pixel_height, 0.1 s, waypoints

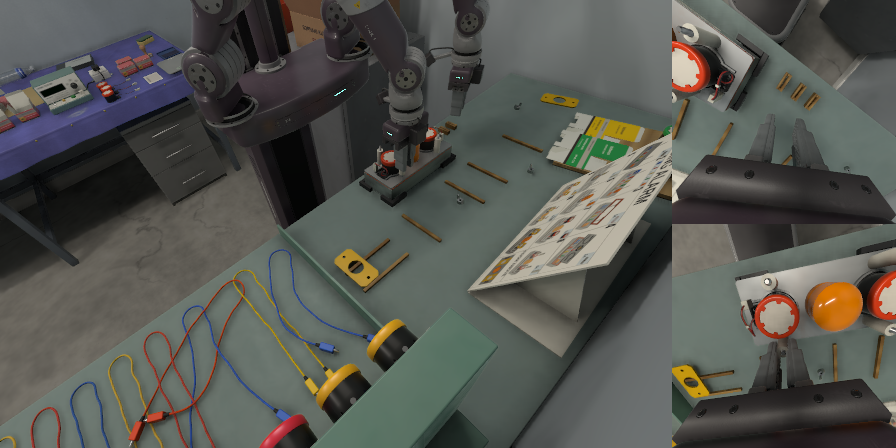R 97 521 624, 0 100 0, 77 0 63, 13. L 268 518 830, 0 100 0, 44 0 90, 26. Base. Camera 618, -10 75 65, 99 13 0

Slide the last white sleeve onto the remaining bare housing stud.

R403165087500501499487 L456107101500500500500 B500500500
